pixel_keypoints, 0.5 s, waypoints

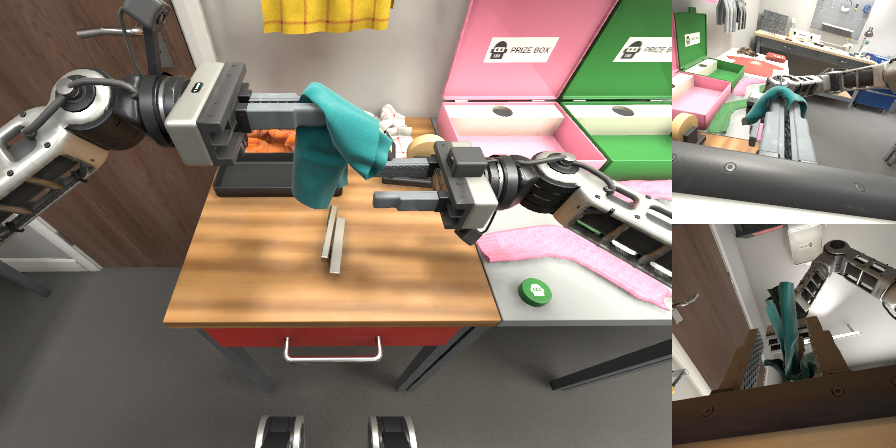R 57 -50 373, -100 1 0, 1 79 -62, 44. L -22 -112 295, 100 0 0, 0 79 -62, 3. Base. Head 0 52. Camera 1248, 0 -62 -79

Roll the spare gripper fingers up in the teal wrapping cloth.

R633437514537420499541458530 L357331500477342495478319504
